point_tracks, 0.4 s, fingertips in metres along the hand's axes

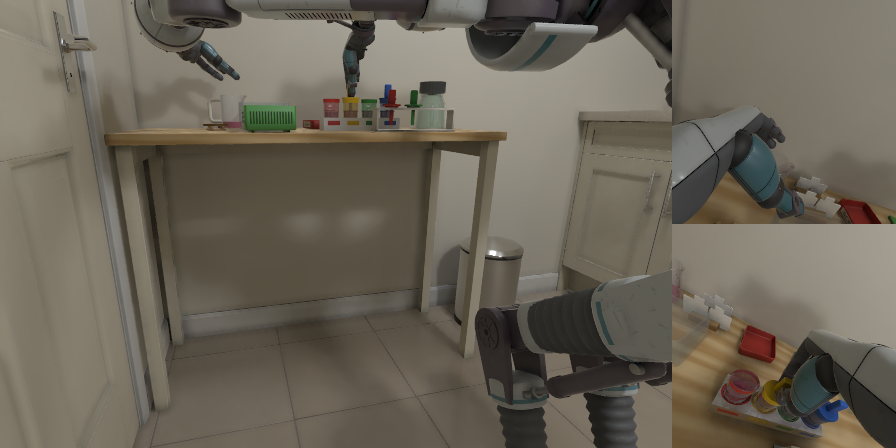R 49 -420 1180, 0 94 35, -8 -35 94, 0, tips 21 46 152, 25 71 155, 9 56 78. L -347 -480 1199, 63 37 68, 57 37 -73, 97, tips 21 0 154, 30 -117 155, 5 -117 155. Camera 887, 0 -96 -28
0: (351.5, 46.7, 1.138)
1: (351.1, 88.9, 1.171)
2: (350.3, 88.8, 1.189)
3 thumb: (0.021, 0.046, 0.152)
4 index: (0.025, 0.071, 0.155)
5 middle: (0.009, 0.056, 0.078)
10: (192.4, 46.0, 1.117)
11: (232.8, 73.6, 1.156)
12: (219.4, 70.7, 1.241)
13 thumb: (0.021, 0.000, 0.154)
14 index: (0.030, -0.117, 0.155)
15 middle: (0.005, -0.117, 0.155)

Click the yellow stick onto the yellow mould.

0: (351.1, 46.1, 1.140)
1: (351.0, 88.2, 1.171)
2: (350.3, 88.2, 1.190)
3 thumb: (0.021, 0.044, 0.152)
4 index: (0.025, 0.073, 0.154)
10: (192.4, 46.7, 1.119)
11: (232.7, 74.3, 1.158)
12: (219.4, 71.4, 1.244)
13 thumb: (0.022, 0.000, 0.154)
